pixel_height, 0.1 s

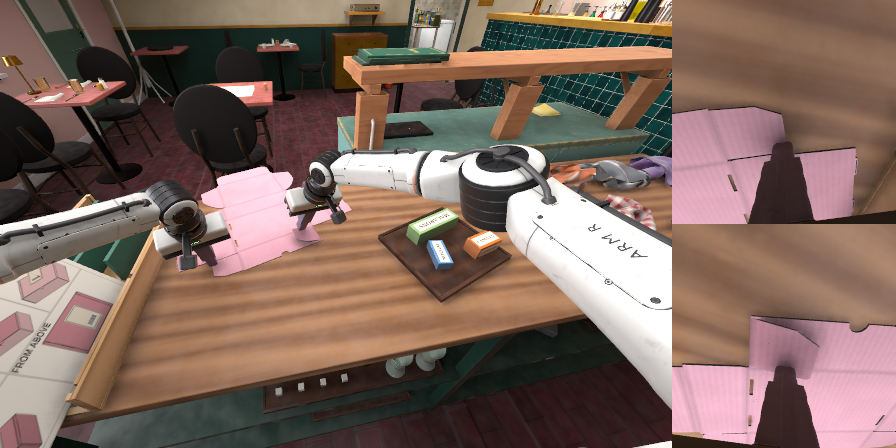R -99 485 534, -33 89 32, -87 -14 -48, 0. L -318 498 414, -17 94 30, -87 0 -49, 0. Base. Head -12 42. Camera 516, 0 67 74, 100 0 0

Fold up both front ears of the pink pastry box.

R300226023 L208258025500500500501 B500500500
